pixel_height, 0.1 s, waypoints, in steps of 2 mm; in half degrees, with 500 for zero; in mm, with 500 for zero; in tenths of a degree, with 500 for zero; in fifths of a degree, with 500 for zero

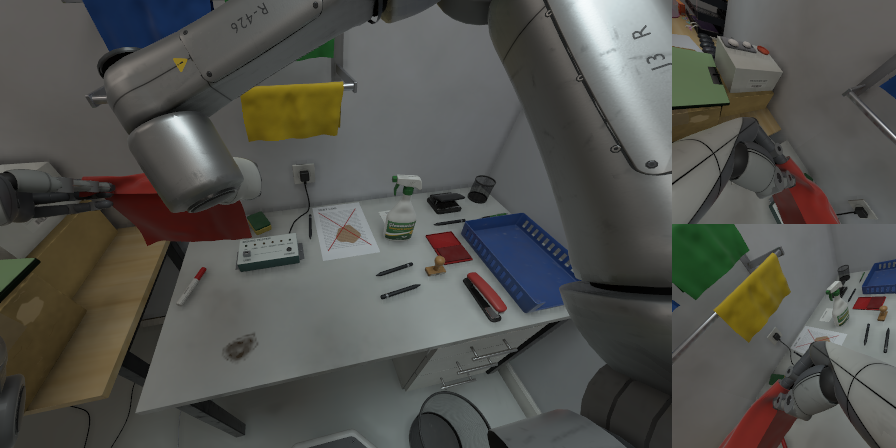R -224 254 388, -75 48 46, 65 40 64, 0, tips 18 45 135, 25 55 136, 7 51 135, -11 52 132. L -410 249 355, 51 47 72, 85 -40 -34, 0, tips 17 -43 135, 26 -52 135, 7 -51 135, -11 -51 132. Base. Head -11 43. Camera 1412, 0 68 73, 100 0 0

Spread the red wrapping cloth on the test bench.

R214179579t503531485i495480491m498492495r500501500 L100187582t504468485i494516493m498508496r500500500 B500500500 E497499
